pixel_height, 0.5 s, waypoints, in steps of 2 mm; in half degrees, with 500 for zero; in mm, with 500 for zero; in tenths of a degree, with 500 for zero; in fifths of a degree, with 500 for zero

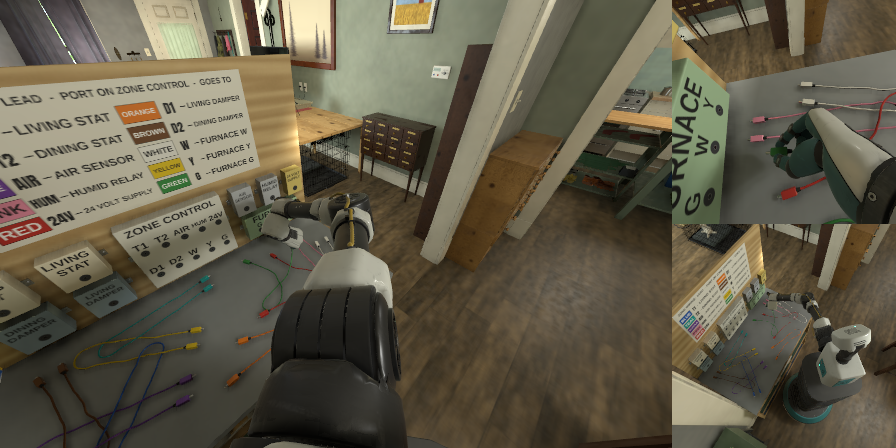R -203 642 688, -51 73 45, 86 39 33, 1, tips 15 35 124, 20 56 126, 7 45 63, -10 43 56, -22 42 51. Base. Head -83 39. Camera 1554, 0 63 77, 100 0 0

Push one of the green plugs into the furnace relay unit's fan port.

R270234460505468518499t505520492i500478490m500499501r500500500l501499501 B500500500 E502500
